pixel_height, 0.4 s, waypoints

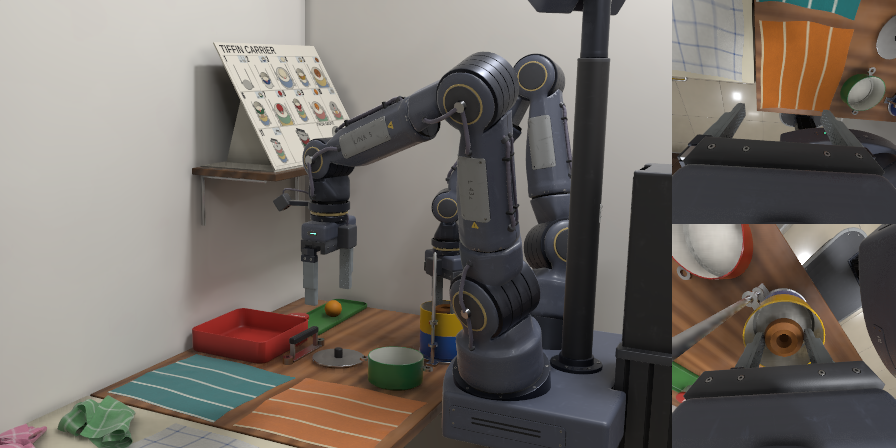R 240 517 1790, 1 100 -1, 45 -1 -89, 57. L -10 378 1417, 0 100 0, 47 0 88, 110. Base. Camera 625, 0 18 98, 100 -1 0

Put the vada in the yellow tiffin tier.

R445316087500500500498 L328288247 B500500500
